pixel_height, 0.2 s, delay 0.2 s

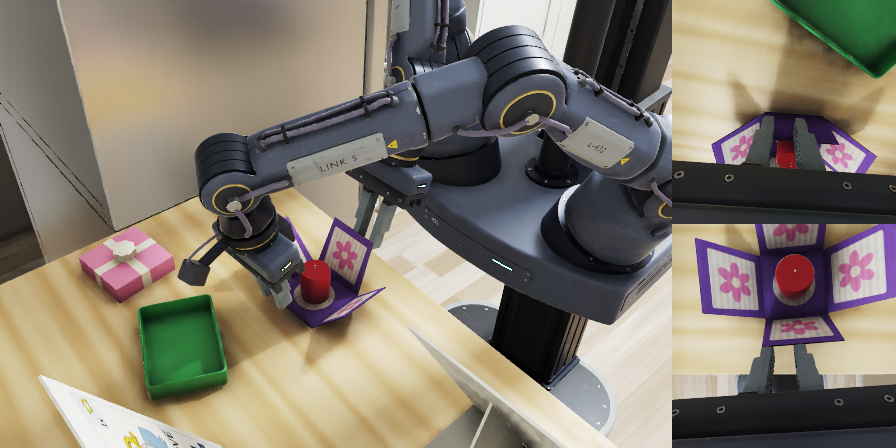R 54 672 759, -26 93 -25, -69 0 72, 20. L -70 670 642, 17 97 16, -69 0 72, 20. Base. Camera 749, 1 65 76, 100 -1 0

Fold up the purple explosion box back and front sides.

R352245075491500510500 L294279079500500500500 B500500500
